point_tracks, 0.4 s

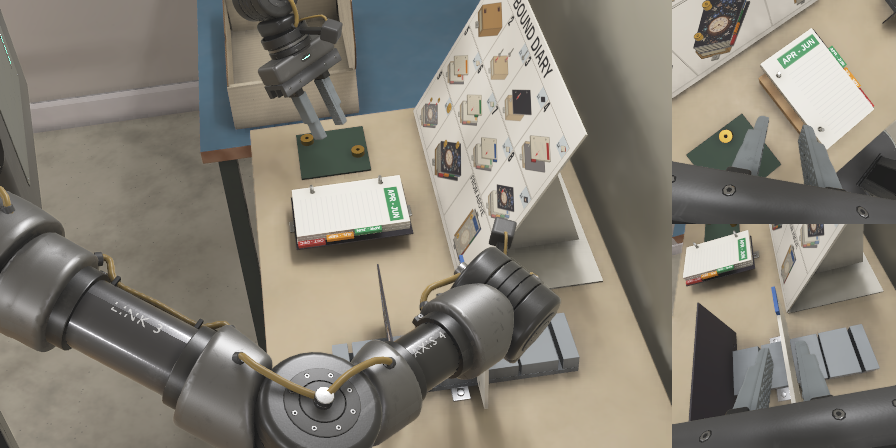R 169 95 1274, -1 2 100, 99 -14 1, 25. L -12 -146 1566, 42 83 36, -69 55 -48, 32. Base. Camera 1100, -9 -72 -69
0: (493.3, 308.8, 1.154)
1: (458.7, 305.8, 1.274)
2: (495.9, 300.6, 1.274)
10: (291.2, 49.4, 1.524)
11: (314.5, 131.8, 1.554)
12: (339.1, 113.8, 1.579)
base: (0.000, 0.000, 0.000)

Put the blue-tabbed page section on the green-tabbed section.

0: (492.5, 331.7, 1.179)
1: (458.7, 326.5, 1.299)
2: (495.2, 321.4, 1.300)
10: (291.4, 49.4, 1.524)
11: (314.7, 131.8, 1.554)
12: (339.3, 113.8, 1.579)
